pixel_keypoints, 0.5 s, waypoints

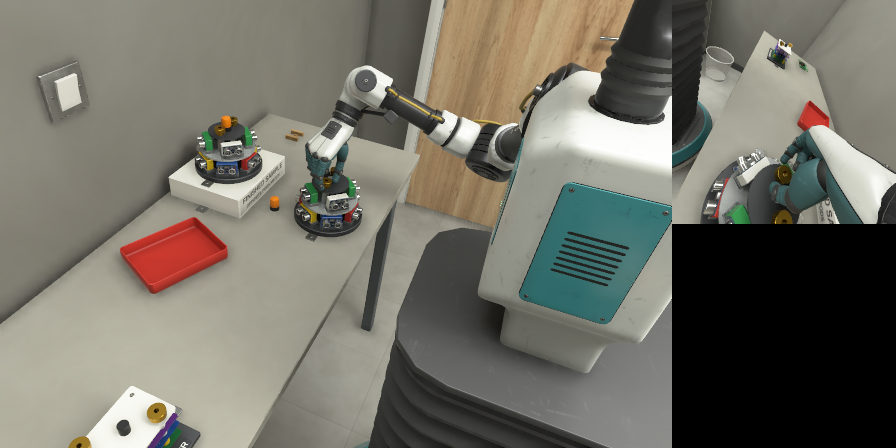R -18 -96 1104, -7 78 62, -67 42 -61, 17, tips 16 24 124, 15 69 125, 6 43 74, -10 40 66, -21 39 60. Base. Camera 737, 7 -78 -63

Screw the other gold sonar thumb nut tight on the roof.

R496366501496433498487439504t499507501i500492500m500500500r500500500l500500500 B500500500
